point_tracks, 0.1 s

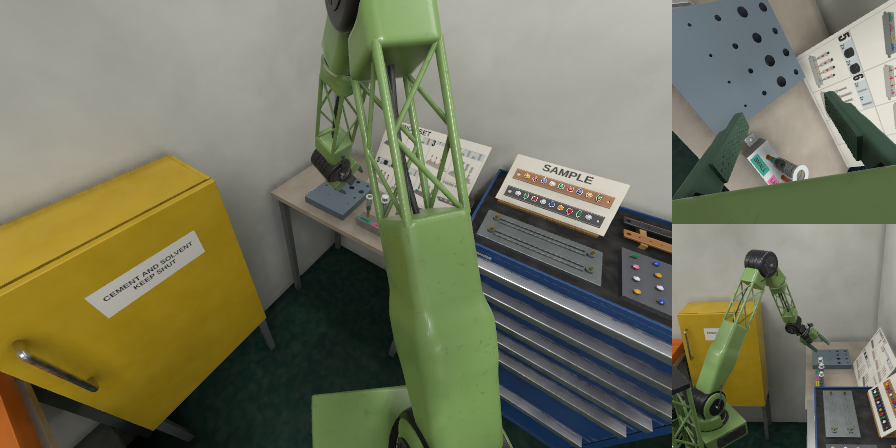R 57 -163 1005, 30 6 95, 64 -75 -15, 90. Base. Head -5 44. Camera 741, 0 -72 -69
0: (341.4, 171.6, 0.891)
1: (340.8, 190.7, 1.013)
2: (359.8, 167.9, 0.997)
base: (0.000, 0.000, 0.000)
head: (-0.090, 0.768)

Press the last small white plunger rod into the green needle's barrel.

0: (340.8, 169.3, 0.903)
1: (339.1, 191.4, 1.020)
2: (352.6, 165.9, 1.020)
